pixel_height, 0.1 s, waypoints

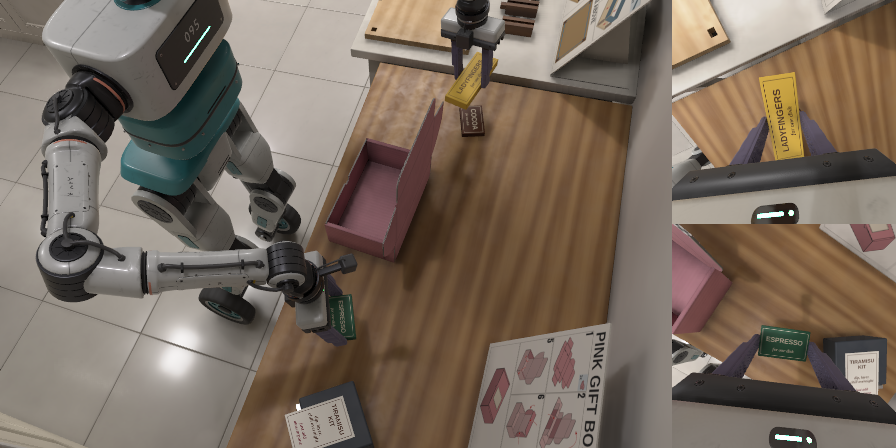R -103 1010 358, 21 98 2, 8 0 -100, 88. L 220 1001 936, 10 99 -6, 82 -11 -56, 57. Base. Camera 1133, -9 87 48, 99 10 0

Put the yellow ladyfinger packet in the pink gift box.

R336315123500500500495 L462071138500515501492 B500500500
